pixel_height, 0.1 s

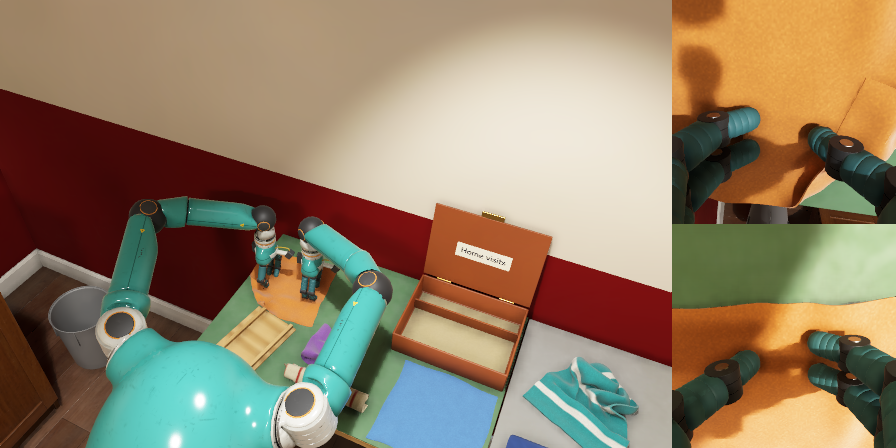R -60 1317 1191, 0 100 0, -32 0 -95, 30, tips 0 -24 145, 12 23 146, -12 23 146. L -193 1315 1237, 1 100 1, -31 1 -95, 31, tips 0 24 145, 12 -23 147, -12 -23 146. Base. Camera 1336, 0 66 75, 100 0 0

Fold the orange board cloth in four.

R313288020500500500501t500500500i500500500m500500500 L268277019500500500501t500500500i500500500m500499500 B500500500
